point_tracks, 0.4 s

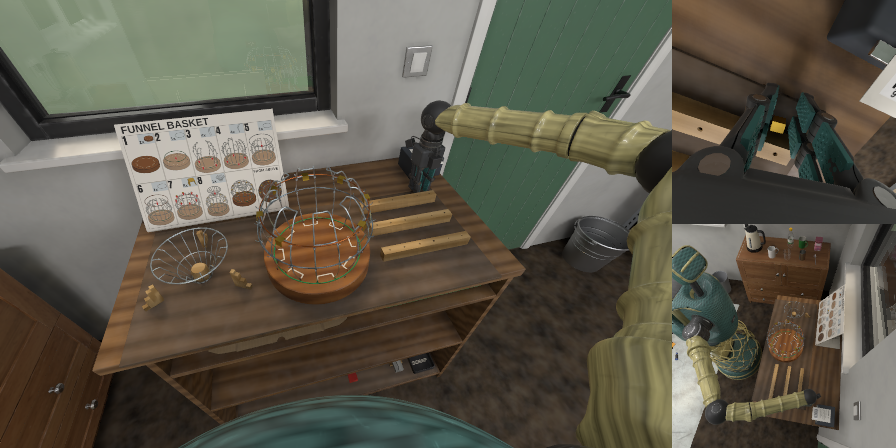R 277 -128 948, -1 71 70, 93 -25 27, 24. Base. Head -9 44. Camera 1459, 0 -71 -70
0: (426.8, 152.2, 0.864)
1: (412.7, 185.7, 0.942)
2: (424.0, 182.9, 0.953)
base: (0.000, 0.000, 0.000)
head: (-0.159, 0.774)

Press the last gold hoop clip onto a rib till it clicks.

0: (426.5, 153.5, 0.866)
1: (412.4, 186.8, 0.944)
2: (423.7, 184.0, 0.956)
